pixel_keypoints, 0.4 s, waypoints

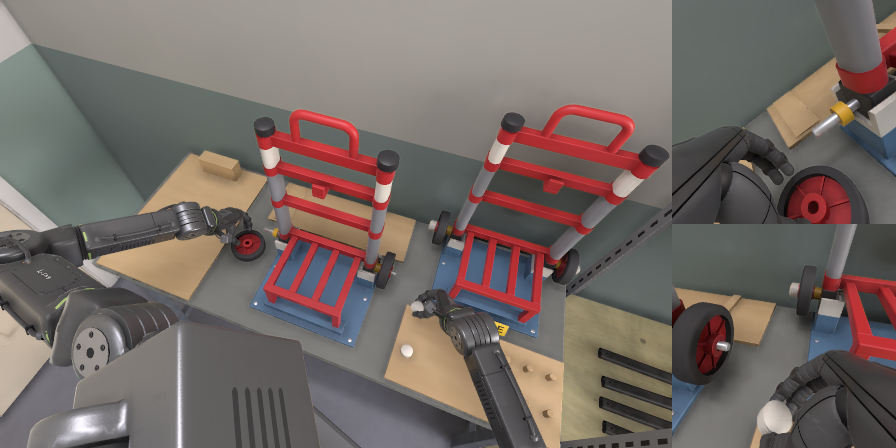R 198 199 857, -54 36 76, 49 -60 63, 19, tips 12 21 105, 21 54 105, 5 51 104, -9 36 47, -19 35 43. L -254 28 972, 13 60 79, -37 77 -52, 39, tips 12 -14 104, 20 -65 106, 5 -65 105, -8 -33 55, -18 -33 50. Base. Camera 890, 0 -56 -83

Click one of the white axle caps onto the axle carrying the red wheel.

R608607495582638513585625499t500514497i499494498m499492496r500500500l500500500 L390471500400528498412499502t500500500i500501500r500499499l500500500 B500500500
